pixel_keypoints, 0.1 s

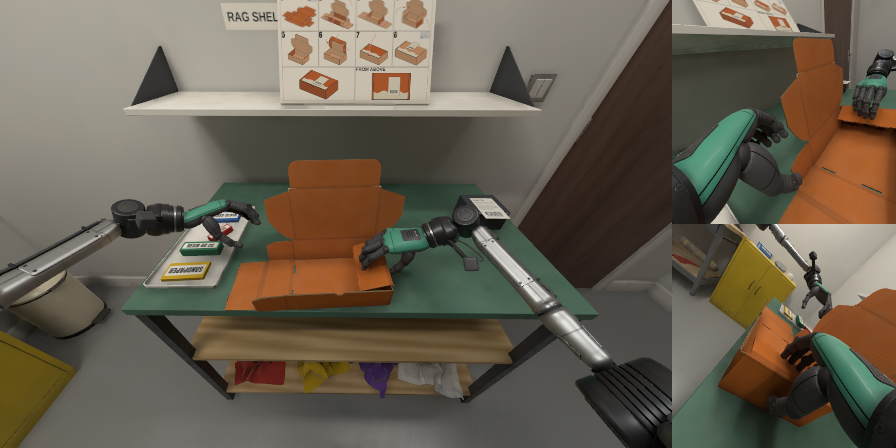R 110 112 564, -38 70 61, -92 -28 -26, 59, tips 15 13 125, 21 88 125, 4 87 125, -12 82 122, -27 81 110. L -224 21 563, 65 59 48, -49 81 -32, 55, tips 15 -12 124, 21 -82 125, 4 -82 125, -13 -82 121, -27 -84 109. Base. Head 0 33. Camera 1322, 0 -77 -63

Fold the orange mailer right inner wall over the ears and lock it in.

R564522506555572507529565519t500504500i500500500m500500500r500501499l500497500 L363473430391545451418509444t500500500i499500500m500501500r500500500l500500500 B500500500
